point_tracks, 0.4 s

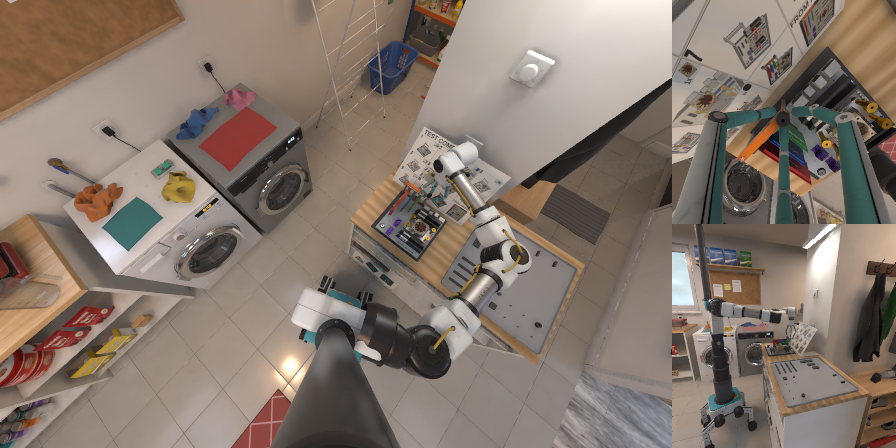R 445 -135 1061, 0 36 93, -49 81 -31, 28, tips 0 -21 200, 17 10 200, -17 10 200. Base. Camera 1063, 0 -36 -93
0: (440.0, 180.9, 0.949)
1: (430.8, 190.5, 1.069)
2: (427.2, 198.4, 1.054)
3: (0.000, -0.021, 0.200)
4: (0.017, 0.010, 0.200)
5: (-0.017, 0.010, 0.200)
base: (0.000, 0.000, 0.000)

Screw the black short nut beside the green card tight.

0: (440.0, 180.9, 0.949)
1: (428.6, 192.3, 1.065)
2: (429.3, 196.6, 1.056)
3: (0.000, -0.014, 0.200)
4: (0.009, 0.005, 0.200)
5: (-0.012, 0.007, 0.200)
